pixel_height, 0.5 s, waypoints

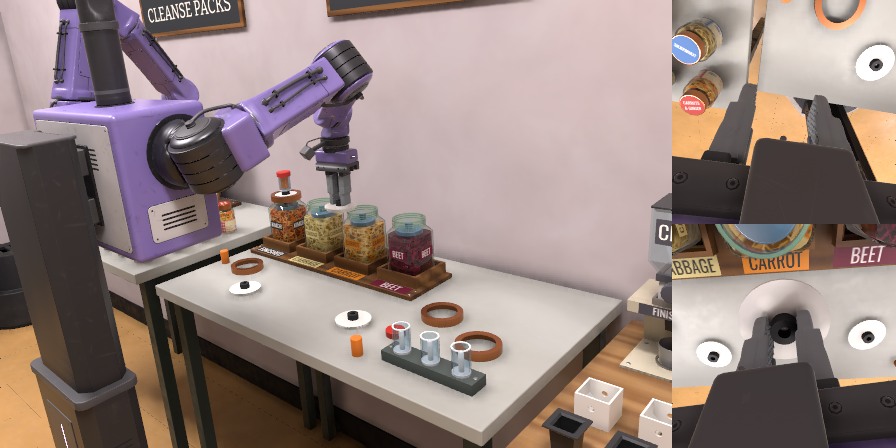R -25 390 1414, -1 100 -1, 79 0 -61, 23. L -409 330 1559, 0 100 0, 71 0 -70, 46. Base. Camera 593, -3 30 95, 100 9 0

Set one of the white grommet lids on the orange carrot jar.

R359191197501500499490 L193175262500500500500 B500500500
